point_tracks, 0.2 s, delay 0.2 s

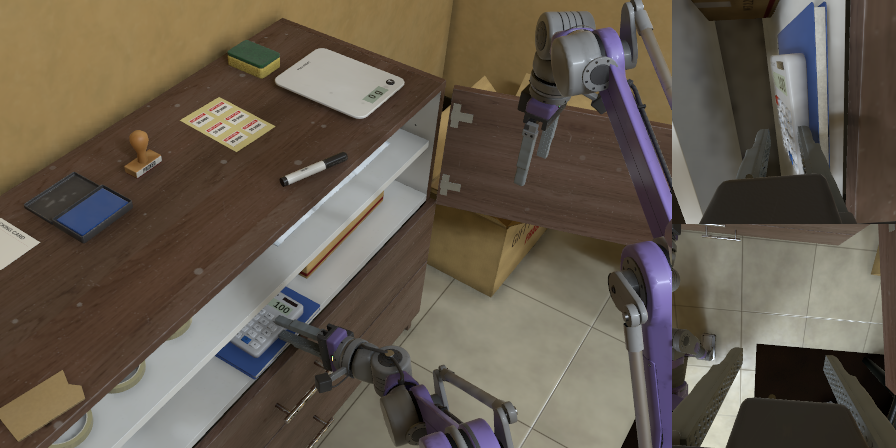R 326 -100 1299, -3 73 68, 57 -55 61, 80. L -97 195 1458, -81 -24 54, 15 80 58, 27. Camera 1681, 3 -73 -68
0: (546.5, 102.3, 1.217)
1: (518.2, 178.1, 1.269)
2: (543.5, 148.0, 1.330)
10: (334.9, 348.9, 1.394)
11: (285.3, 336.8, 1.472)
12: (280.7, 318.6, 1.445)

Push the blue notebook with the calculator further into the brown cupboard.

0: (546.5, 102.3, 1.217)
1: (518.3, 178.2, 1.269)
2: (543.5, 148.0, 1.330)
10: (345.8, 354.8, 1.386)
11: (295.3, 342.2, 1.465)
12: (290.9, 324.0, 1.437)
